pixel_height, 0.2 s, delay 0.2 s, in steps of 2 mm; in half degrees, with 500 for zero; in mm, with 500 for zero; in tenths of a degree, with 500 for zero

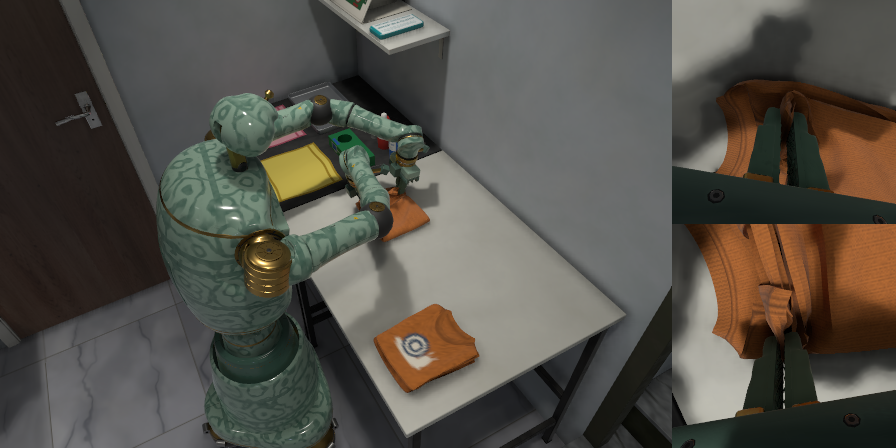R 1 1149 1241, 11 98 16, 44 9 -89, 4. L 120 1149 1304, -13 99 4, 44 9 -89, 7. Base. Camera 1990, -6 70 71, 100 8 0

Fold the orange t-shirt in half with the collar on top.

R364204417500500500499 L399189417500500500501 B500500500
